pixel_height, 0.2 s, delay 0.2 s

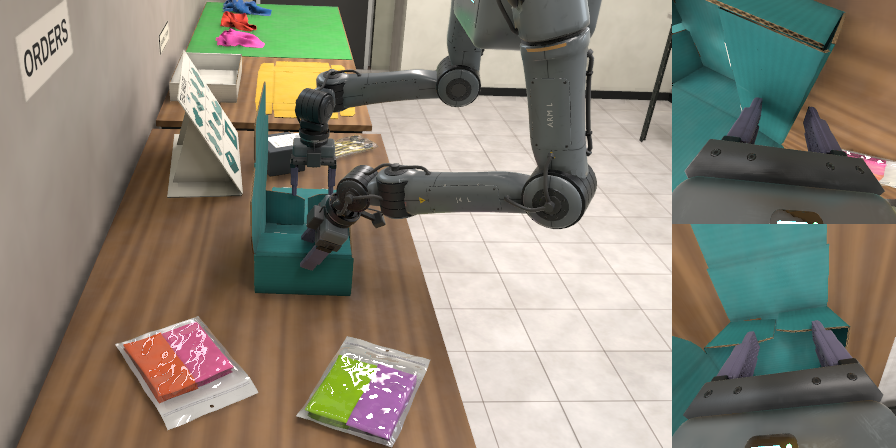R -17 763 1519, 1 100 0, 100 -1 3, 75. L -16 760 1239, -43 85 31, 2 35 -94, 60. Base. Camera 863, 2 49 87, 100 -5 0

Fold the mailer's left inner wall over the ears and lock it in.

R312191094500500501501 L308256079467500494499 B500500500
